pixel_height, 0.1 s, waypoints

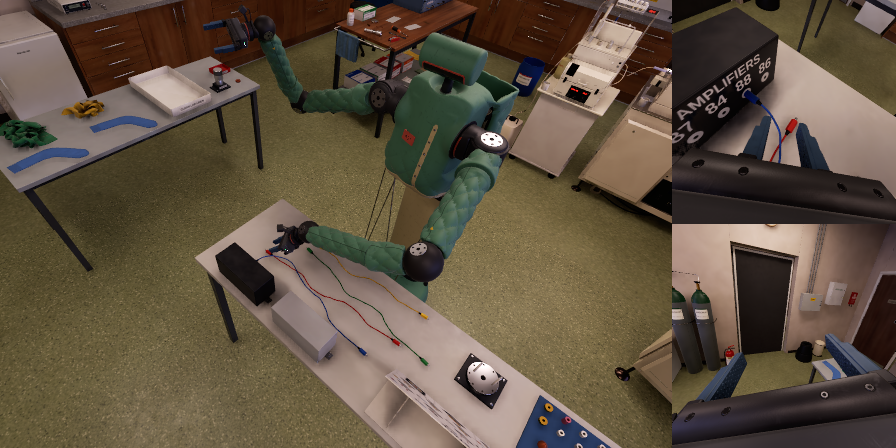R -420 603 1417, -88 7 -46, -46 -33 82, 110. L -166 1225 929, -70 70 16, 24 1 97, 36. Base. Camera 1326, 6 75 66, 100 -8 0

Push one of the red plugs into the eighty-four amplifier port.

R211038722 L274247085501520500500 B500500500
